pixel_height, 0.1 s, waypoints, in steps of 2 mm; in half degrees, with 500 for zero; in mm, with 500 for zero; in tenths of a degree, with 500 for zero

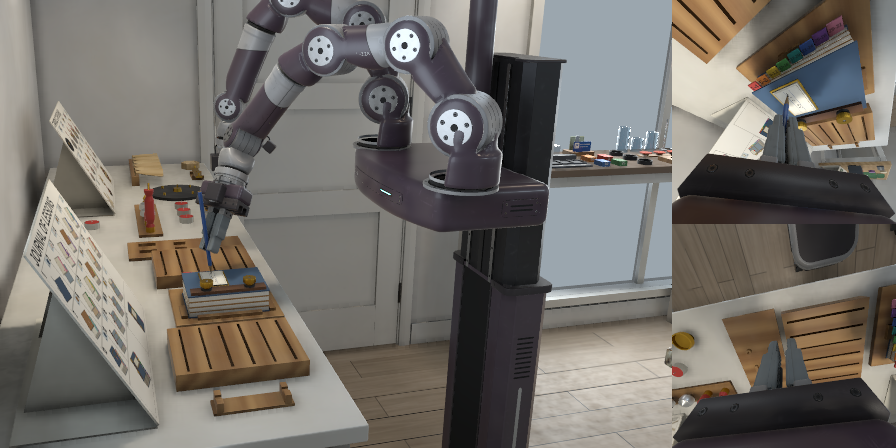R -228 435 1613, 0 100 0, 28 0 -96, 12. L -231 446 1334, -23 85 -48, 90 0 -44, 7. Base. Camera 1426, 1 28 96, 100 -3 0

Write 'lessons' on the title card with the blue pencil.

R230202496500499501500 L209244490500500500493 B500500500
